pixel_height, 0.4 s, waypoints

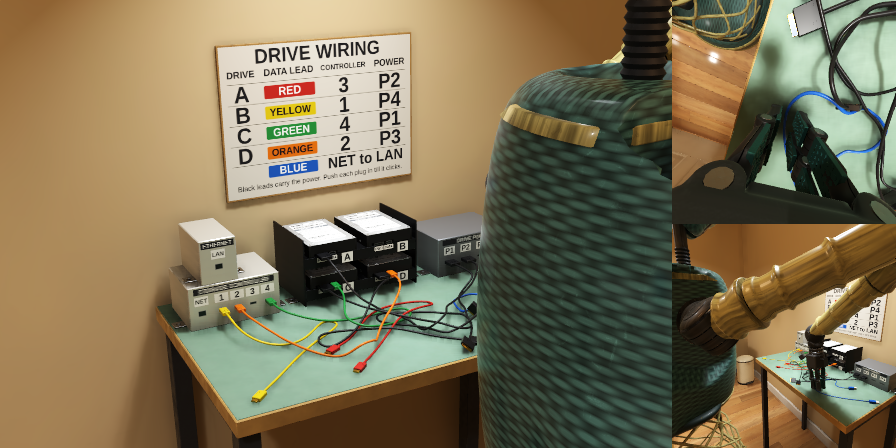R 309 581 1327, 11 99 8, -56 0 83, 18. Base. Camera 619, -1 30 95, 100 3 0

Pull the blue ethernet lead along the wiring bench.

R517311023500498500500
